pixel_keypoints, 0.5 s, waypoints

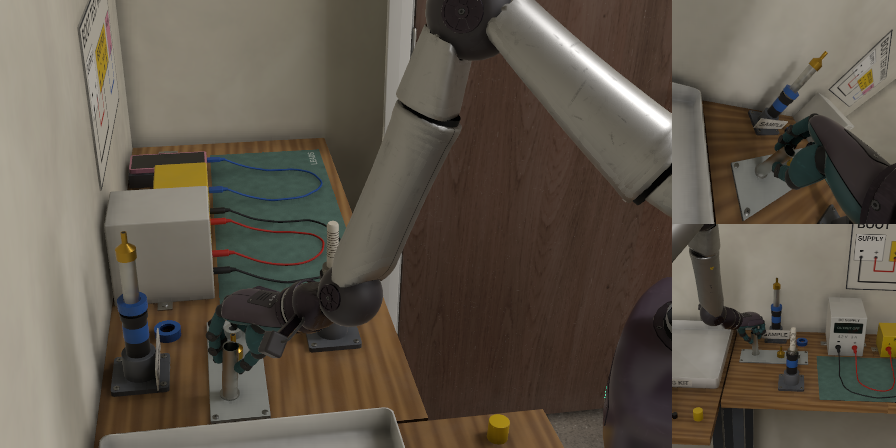R -141 179 1147, -29 74 61, -79 -54 29, 15, tips 15 31 124, 24 60 125, 6 60 125, -10 40 64, -21 40 57. Camera 779, 1 -88 -48

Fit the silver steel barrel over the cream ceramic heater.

R414567482400669485388655482t502518494i498490496m499489496r500500495l501501497
